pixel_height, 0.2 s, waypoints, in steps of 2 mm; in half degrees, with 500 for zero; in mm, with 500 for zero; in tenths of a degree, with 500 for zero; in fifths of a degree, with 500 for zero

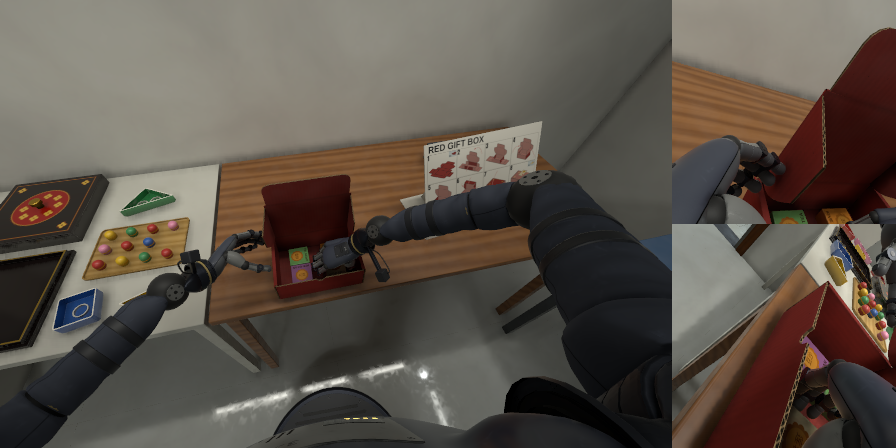R -3 692 378, -6 98 19, -98 -2 -21, 76, tips 14 0 124, 20 90 125, 4 92 125, -13 93 122, -28 94 107. L -182 571 363, 86 47 20, 22 1 -98, 82, tips 15 1 124, 20 -97 125, 4 -94 125, -12 -95 122, -27 -93 108. Base. Head -9 52. Camera 1489, 0 78 62, 100 0 0

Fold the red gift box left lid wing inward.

R335271392500500498500t501503501i502503501m500500500r500500500l500500500 L278248459500492500498t500500500i501505501m500500500r500500500l499497499 B500500500 E501500
